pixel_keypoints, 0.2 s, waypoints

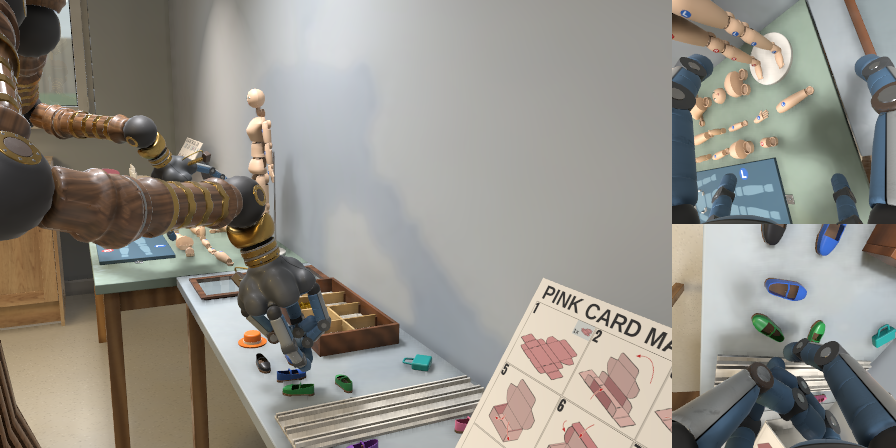R -53 223 1040, 35 91 21, 93 -32 -15, 0, tips 0 35 114, 13 0 179, 0 -8 139, -12 0 179. L -386 -47 1761, 38 66 64, 70 24 -67, 195, tips 0 110 179, 110 0 179, 0 -110 179, -110 0 179. Base. Camera 500, 0 -98 -21

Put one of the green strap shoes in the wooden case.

R442605500463703500474698500t500500506i500500500m500492489r500500500 L340429500 B500500500
